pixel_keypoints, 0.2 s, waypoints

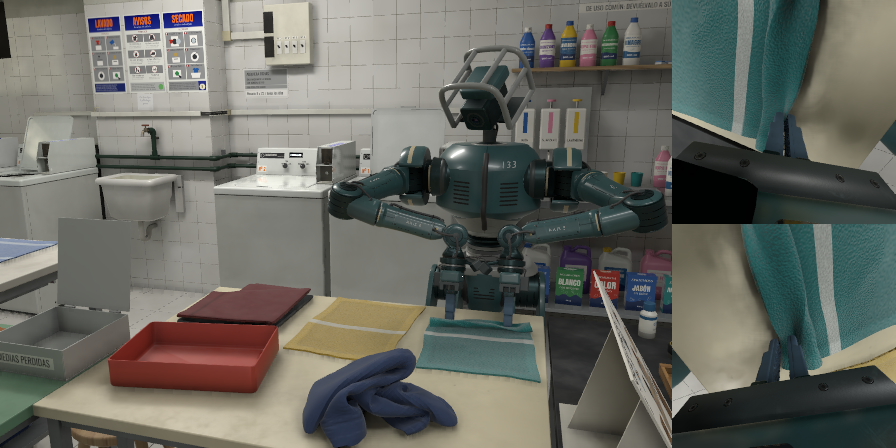R 288 238 1491, -7 100 -3, -31 -5 -95, 12. L 424 241 1451, -7 100 -6, 29 8 95, 4. Base. Camera 1397, -2 -98 -22

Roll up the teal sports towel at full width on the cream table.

R615569501613638497611639502 L672572500670644498669644502 B500500500
